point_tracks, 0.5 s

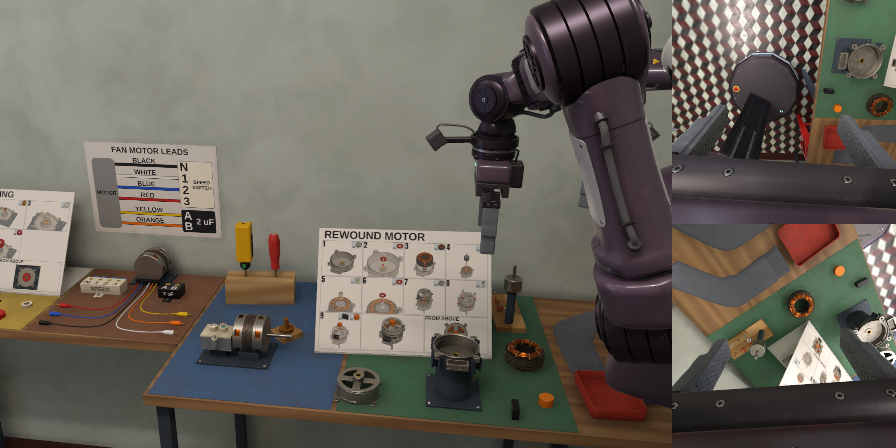R 541 -61 1305, -5 94 34, -58 26 -78, 110. L 234 12 964, 0 94 34, 19 -34 92, 110. Base. Camera 1606, 0 -94 -35
0: (602.2, 138.4, 1.263)
1: (598.5, 187.8, 1.355)
2: (582.9, 201.3, 1.254)
10: (492.0, 155.6, 0.923)
11: (483.6, 217.0, 1.024)
12: (486.6, 246.0, 0.904)
base: (0.000, 0.000, 0.000)

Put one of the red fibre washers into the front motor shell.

0: (610.0, 147.6, 1.324)
1: (596.2, 196.1, 1.416)
2: (582.3, 203.2, 1.311)
10: (492.4, 155.3, 0.923)
11: (483.9, 216.8, 1.025)
12: (487.0, 245.8, 0.905)
